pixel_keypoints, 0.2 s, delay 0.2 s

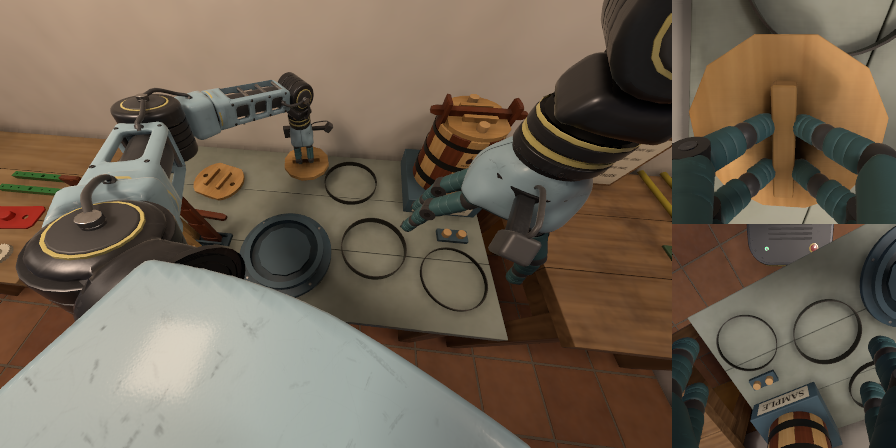R 160 16 280, 0 51 86, -85 -45 27, 112, tips 19 -66 131, 19 66 131, -19 66 131, -19 -66 131. L -101 -219 739, -1 45 89, 11 89 -44, 9, tips 19 12 129, 19 -13 130, -19 -13 130, -19 12 130. Base. Head 32 59. Camera 627, 0 -51 -86

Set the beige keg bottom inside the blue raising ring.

R700413499682556500577483499 L464352495469401499468395493t500469479i500544460m500544460r500456461 B500500500
